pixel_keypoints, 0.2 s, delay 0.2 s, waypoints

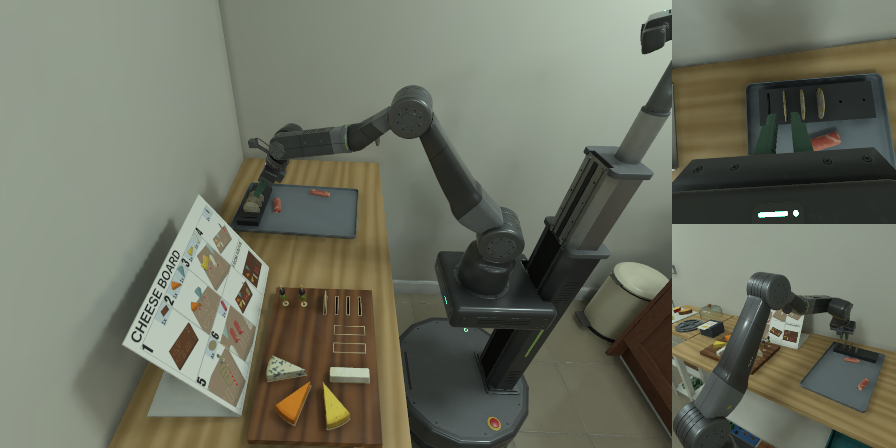R -254 -109 1181, -53 63 56, 7 -63 77, 17. Base. Camera 782, 2 -77 -63

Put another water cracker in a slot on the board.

R434419513418462512421453512 B500500499
